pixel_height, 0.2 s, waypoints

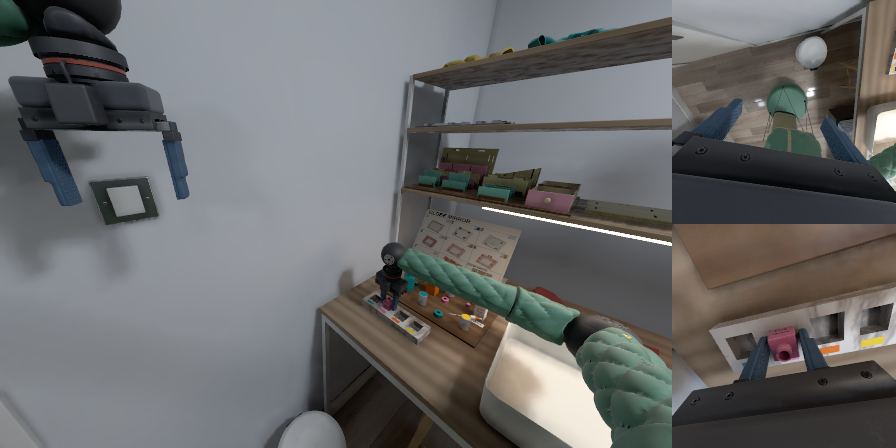R 201 584 689, 0 100 0, 63 0 -78, 41. L -268 64 285, 0 100 0, 96 0 27, 110. Base. Camera 627, 0 35 94, 100 0 0

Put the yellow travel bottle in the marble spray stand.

R388302044500500500500 L126191563500500500500 B500500500
